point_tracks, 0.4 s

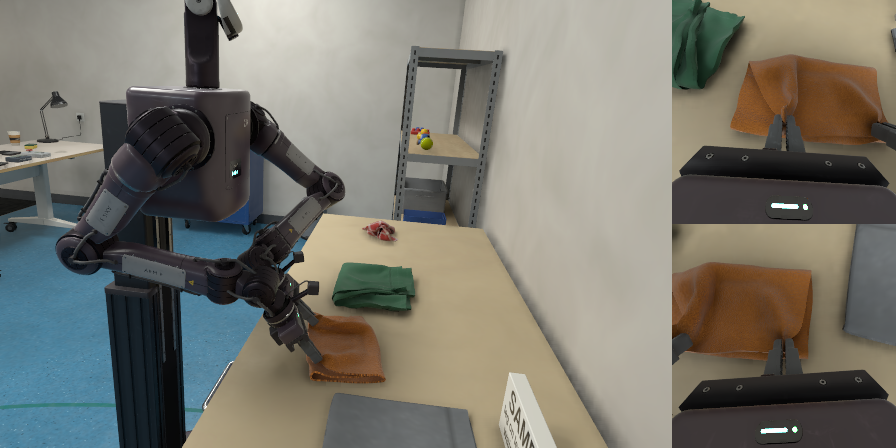R -46 289 1015, 51 78 37, 21 30 -93, 4. L -58 238 1156, 66 70 27, 6 30 -95, 6. Base. Camera 1417, 6 -95 -29
0: (283.9, 316.1, 0.971)
1: (313.3, 351.3, 1.026)
2: (315.1, 357.5, 1.004)
10: (278.5, 286.1, 1.124)
11: (311.8, 320.5, 1.144)
12: (311.6, 315.4, 1.168)
base: (0.000, 0.000, 0.000)

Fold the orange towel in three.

0: (283.7, 315.6, 0.972)
1: (313.1, 350.9, 1.027)
2: (314.8, 356.8, 1.005)
10: (278.2, 286.1, 1.124)
11: (311.5, 320.4, 1.145)
12: (311.3, 315.6, 1.168)
